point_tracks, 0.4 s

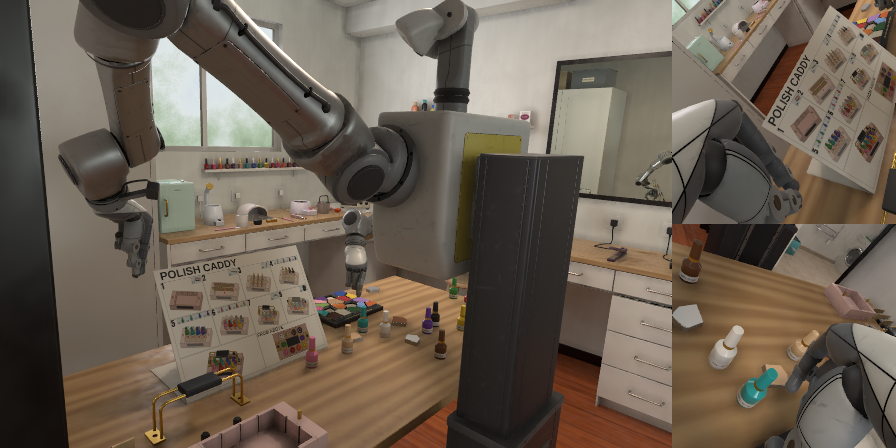R 70 217 1400, -4 99 17, -4 17 -99, 29, tips 14 18 123, 17 80 124, 7 47 80, -11 43 71. L -364 81 822, -4 98 22, 6 22 -97, 0, tips 17 -41 133, 20 -54 135, 7 -47 74, -11 -44 65. Base. Camera 579, 3 -98 -19
0: (359.3, 254.8, 1.380)
1: (357.4, 289.7, 1.424)
2: (357.5, 294.7, 1.376)
3: (0.014, 0.018, 0.123)
4: (0.017, 0.080, 0.124)
5: (0.007, 0.047, 0.080)
6: (-0.011, 0.043, 0.071)
10: (133.3, 202.6, 0.796)
11: (135.1, 268.6, 0.813)
12: (139.1, 265.2, 0.832)
13: (0.017, -0.041, 0.133)
14: (0.020, -0.054, 0.135)
15: (0.007, -0.047, 0.074)
16: (-0.011, -0.044, 0.065)
base: (0.000, 0.000, 0.000)

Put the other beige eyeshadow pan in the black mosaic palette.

0: (357.1, 266.5, 1.301)
1: (352.5, 303.3, 1.342)
2: (359.0, 308.5, 1.300)
3: (0.014, 0.020, 0.123)
4: (0.017, 0.078, 0.124)
5: (0.007, 0.047, 0.081)
10: (132.7, 203.0, 0.796)
11: (134.6, 269.0, 0.812)
12: (138.6, 265.6, 0.832)
13: (0.018, -0.045, 0.133)
14: (0.019, -0.056, 0.135)
